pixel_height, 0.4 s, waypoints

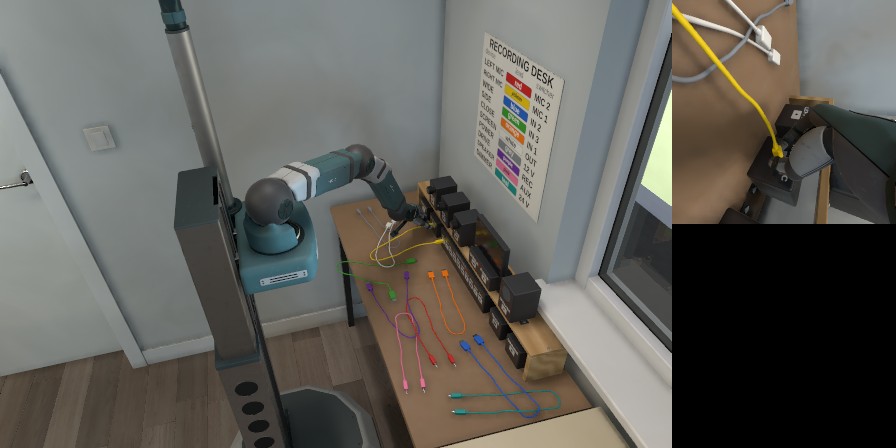R 247 1174 1510, 70 72 4, -8 3 100, 5, tips 16 33 124, 16 62 125, 7 45 63. Base. Camera 1219, -5 60 80, 100 9 0

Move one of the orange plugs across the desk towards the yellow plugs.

R422216073500496500502t500498500i500501500m499499511 B500500500
